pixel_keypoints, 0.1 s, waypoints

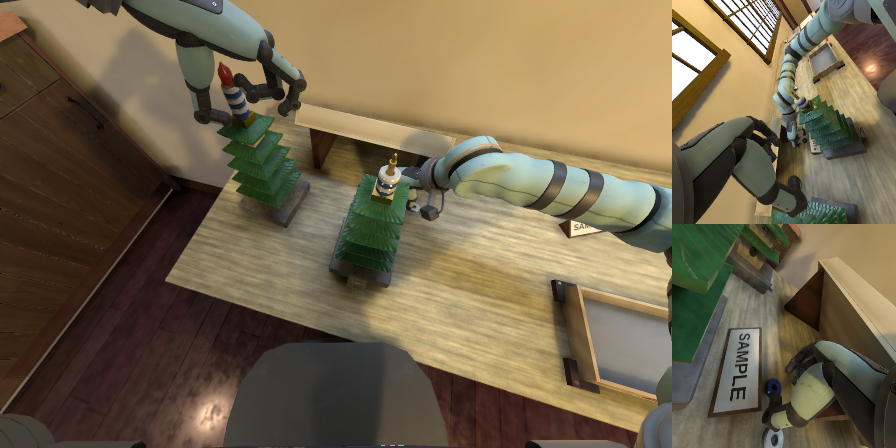R 136 -59 523, -1 47 88, -64 -68 36, 20, tips 14 17 91, 14 62 91, 5 37 62. L -82 -107 234, 0 46 89, -97 22 -11, 30, tips 12 -10 91, 13 -69 91, 5 -37 62. Base. Head 0 46. Camera 452, 0 -46 -89

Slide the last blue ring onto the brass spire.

R570411522561471520551458515t500500500i500500500m500500500 L354107498399352500443341498t500500500i500500500m500500500 B500500500
